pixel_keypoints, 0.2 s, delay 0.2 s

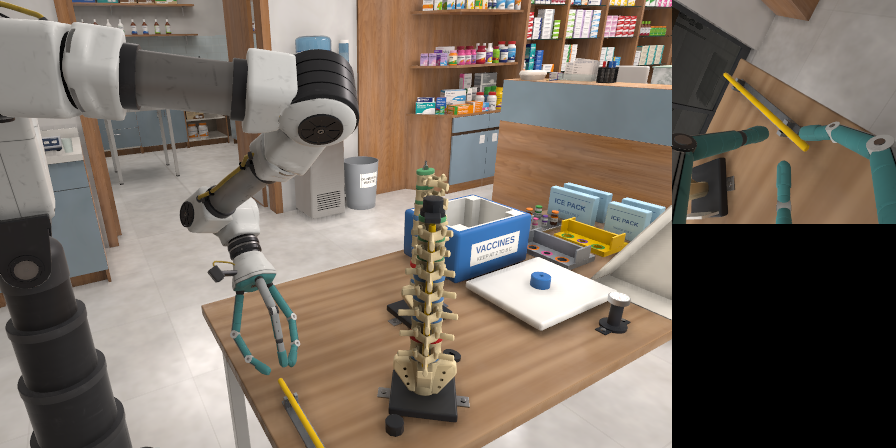R -97 239 786, 34 88 -33, -30 44 85, 37, tips 0 -25 200, 22 12 200, -21 12 200. Base. Camera 566, -3 -93 -36

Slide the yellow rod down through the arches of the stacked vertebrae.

R423614504447706507440714501t500502500i499499500m501499500 B500500500
